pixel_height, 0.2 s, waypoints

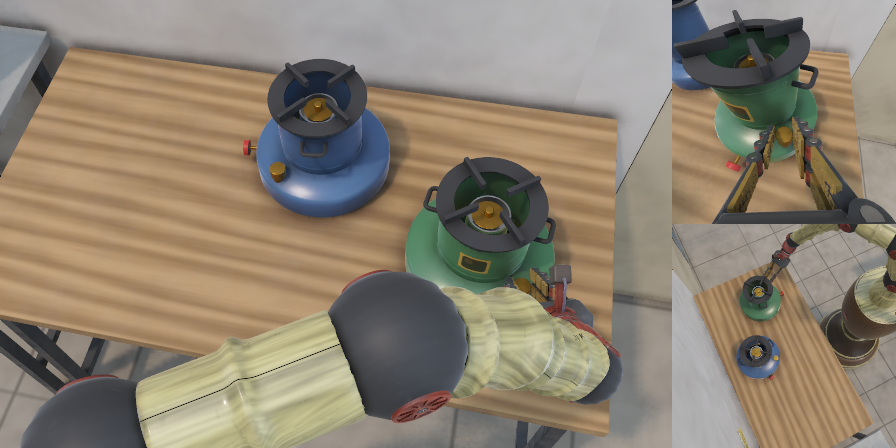R 247 1032 483, -4 69 72, 100 1 6, 27. Camera 1151, -4 86 50, 100 5 0

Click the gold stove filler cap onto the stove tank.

R522285115500500500492
